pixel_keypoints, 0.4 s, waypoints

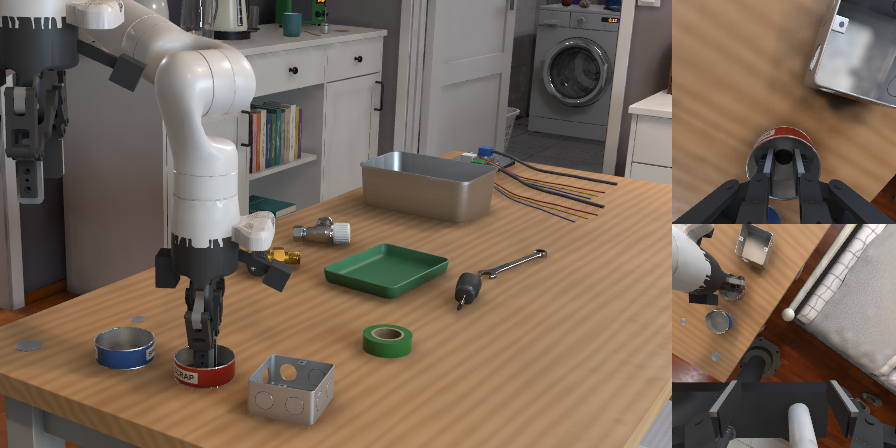R -271 -44 917, -4 96 29, 7 29 -95, 85. L -149 147 1140, -4 96 29, -3 29 -96, 19. Camera 501, 4 -96 -29

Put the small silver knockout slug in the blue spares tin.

R201232500 L370539500366702495373675504
